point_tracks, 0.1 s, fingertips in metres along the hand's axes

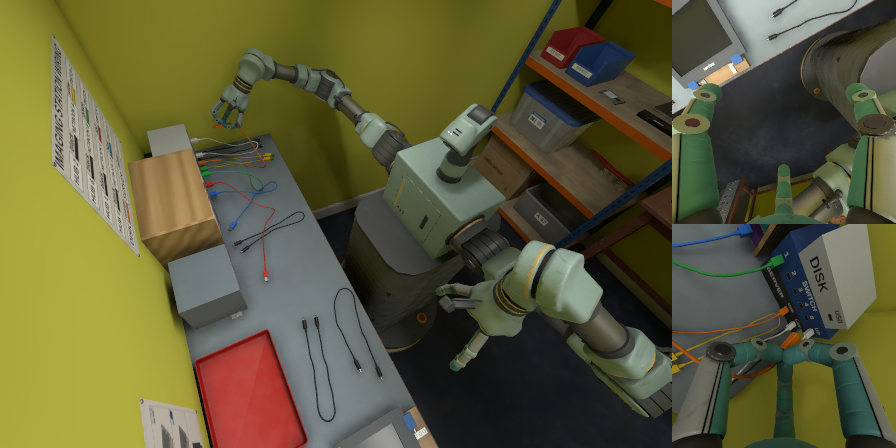R -408 -354 1094, -59 67 44, -75 -66 0, 1, tips 0 -10 132, 6 3 130, -8 6 132. L 262 202 605, -9 56 82, -50 -74 46, 142, tips 0 82 147, 71 -41 147, -71 -41 147. Base. Camera 1714, 9 -56 -82
0: (236.1, 95.0, 1.041)
1: (223.2, 125.9, 1.094)
2: (218.7, 121.9, 1.094)
3 thumb: (0.000, -0.010, 0.132)
4 index: (0.006, 0.003, 0.130)
5 middle: (-0.008, 0.006, 0.132)
10: (499.6, 304.0, 0.506)
11: (440.7, 290.5, 0.642)
12: (497.7, 364.0, 0.568)
13 thumb: (0.000, 0.082, 0.147)
14 index: (0.071, -0.041, 0.147)
15 middle: (-0.071, -0.041, 0.147)
base: (0.000, 0.000, 0.000)

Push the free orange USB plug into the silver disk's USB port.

0: (222.5, 98.8, 1.045)
1: (208.9, 127.7, 1.101)
2: (205.2, 123.7, 1.102)
3 thumb: (0.000, -0.006, 0.129)
4 index: (0.004, 0.002, 0.128)
5 middle: (-0.003, 0.002, 0.128)
10: (499.4, 304.0, 0.506)
11: (440.6, 290.6, 0.642)
12: (497.6, 364.0, 0.568)
